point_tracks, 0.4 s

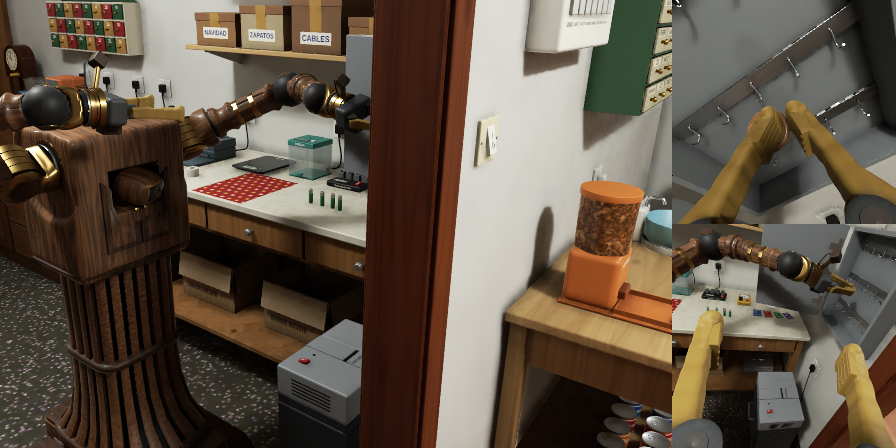R -327 -218 1127, 72 -13 68, 68 32 -66, 100. L 116 -207 1263, 75 39 -54, -66 51 -55, 5. Camera 1384, 1 -94 -35
0: (98.5, 107.1, 1.046)
1: (146.4, 101.4, 1.167)
2: (177.6, 113.5, 1.088)
10: (347.1, 108.5, 1.327)
11: (386.5, 127.4, 1.256)
12: (393.8, 122.4, 1.270)

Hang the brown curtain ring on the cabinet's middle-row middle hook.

0: (98.5, 107.0, 1.046)
1: (146.3, 101.4, 1.167)
2: (177.6, 113.5, 1.088)
10: (361.5, 107.8, 1.302)
11: (403.4, 126.5, 1.233)
12: (409.2, 122.4, 1.244)
